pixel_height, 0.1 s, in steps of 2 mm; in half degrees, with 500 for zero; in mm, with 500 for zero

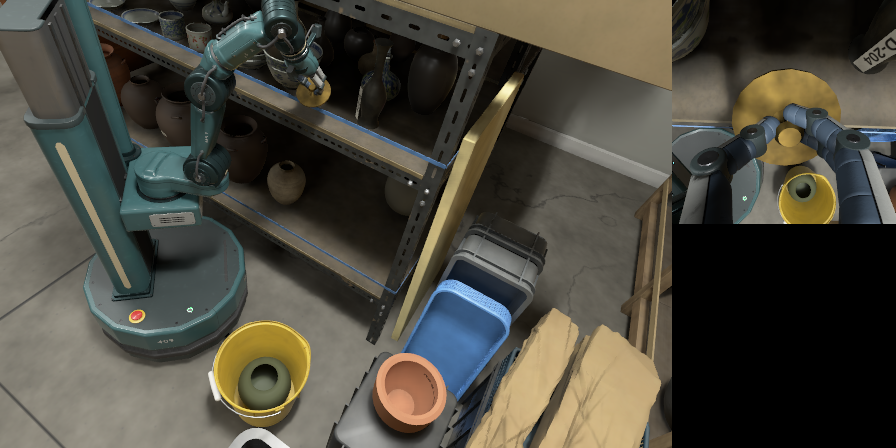R -5 487 898, 30 83 46, 88 -5 -48, 6, tips 0 -10 121, 10 6 122, -10 15 123. Camera 1424, 8 73 68, 99 -11 0

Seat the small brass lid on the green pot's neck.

R299095465495500503494t500510495i500494497m500488496
